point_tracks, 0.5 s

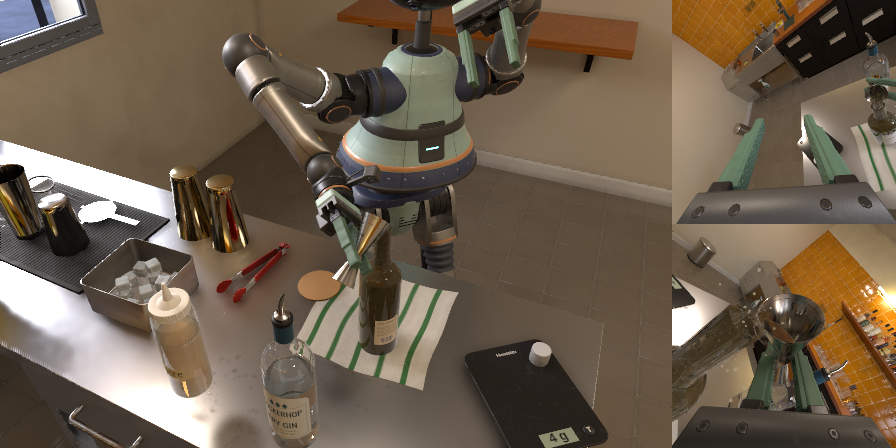R 37 62 820, 25 69 -68, -61 -43 -67, 18. L 229 -226 762, 2 91 -41, -77 28 57, 52. Camera 821, -2 -79 -61
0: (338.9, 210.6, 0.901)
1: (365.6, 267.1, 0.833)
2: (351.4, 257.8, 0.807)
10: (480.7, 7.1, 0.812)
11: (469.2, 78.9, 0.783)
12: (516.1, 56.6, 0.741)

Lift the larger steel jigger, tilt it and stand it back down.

0: (339.1, 209.7, 0.900)
1: (362.8, 265.1, 0.829)
2: (355.2, 260.8, 0.815)
10: (480.8, 7.0, 0.812)
11: (469.3, 78.8, 0.783)
12: (516.2, 56.5, 0.741)
